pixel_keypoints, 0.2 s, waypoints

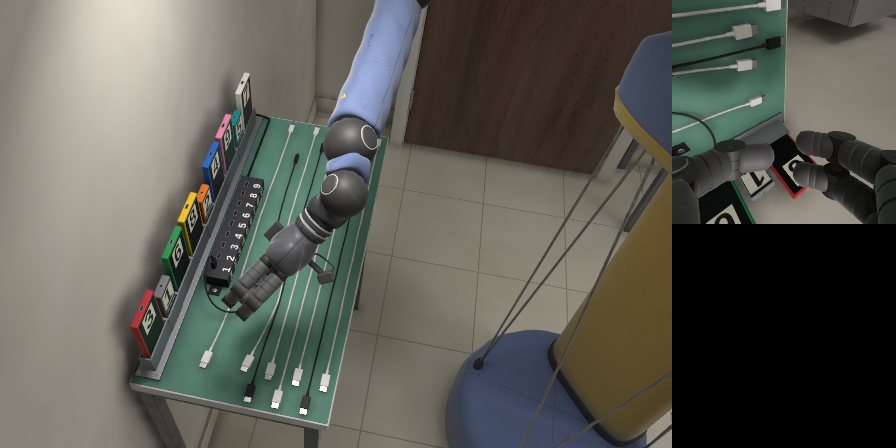R -164 136 1075, -67 70 25, -16 20 -97, 17, tips 0 -20 159, 15 19 160, -15 19 160. Base. Camera 1889, 4 -61 -79

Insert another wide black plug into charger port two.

R451552493408618495407635497t500499500i500500500m500500501 B500500500
